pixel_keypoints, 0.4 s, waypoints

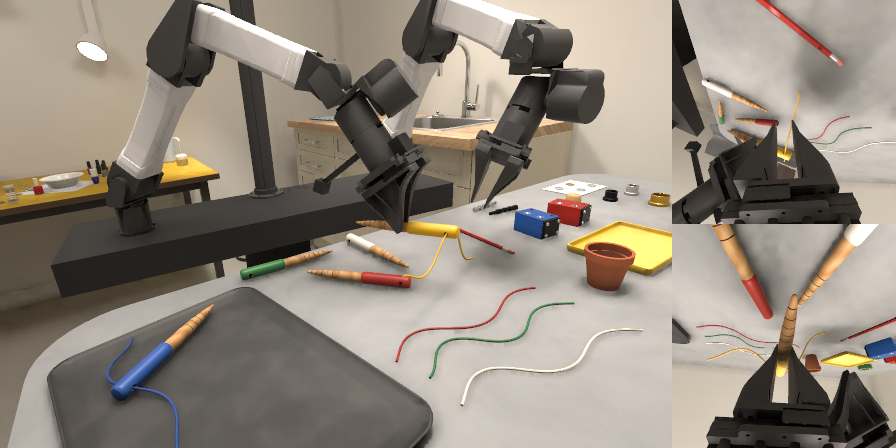R 101 1 612, 55 83 -1, 58 -37 72, 15. L 251 -43 660, -44 89 12, 82 45 -36, 20. Camera 312, -6 -94 -34

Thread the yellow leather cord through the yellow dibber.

R520407500557504503565494497 L676367500654469500632455500
